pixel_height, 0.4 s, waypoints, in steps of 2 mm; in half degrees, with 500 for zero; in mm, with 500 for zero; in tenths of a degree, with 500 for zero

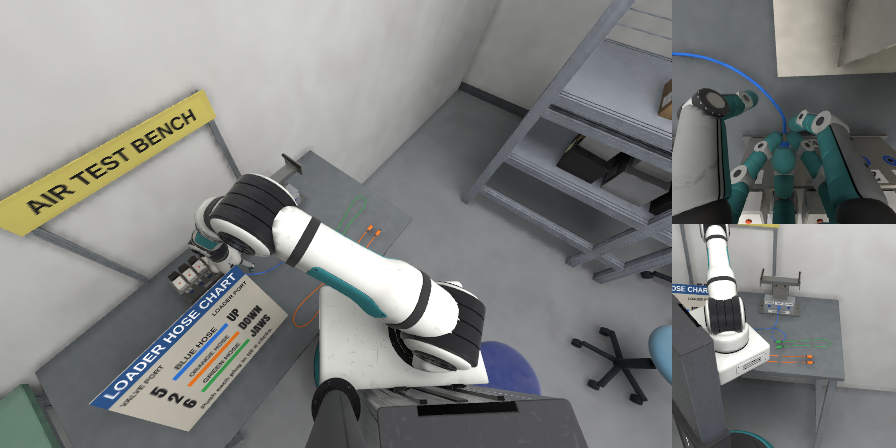R -368 888 309, -5 100 4, -99 -5 9, 45, tips 0 -60 146, 22 -7 147, 7 8 150, 12 -17 93, -9 -4 148. Base. Camera 1796, 0 87 48, 100 0 0

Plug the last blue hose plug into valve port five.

R232266454500500500485i499500500m496495497r500500501l505504497 B499501500
